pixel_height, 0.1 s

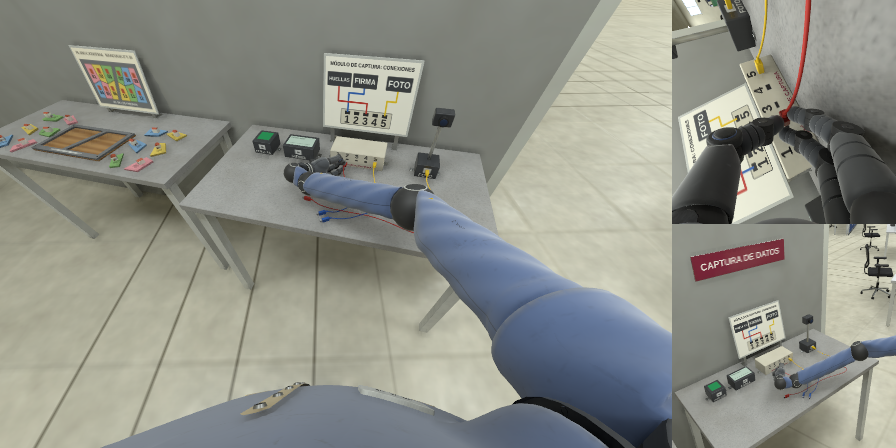R 23 682 926, 73 30 62, -46 88 10, 0, tips 0 -11 177, 15 14 178, -15 4 177. Base. Camera 740, 0 77 64, 100 0 0

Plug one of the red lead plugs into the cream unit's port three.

R340164058500500500500t500502499i500494498m500501500 B500500500
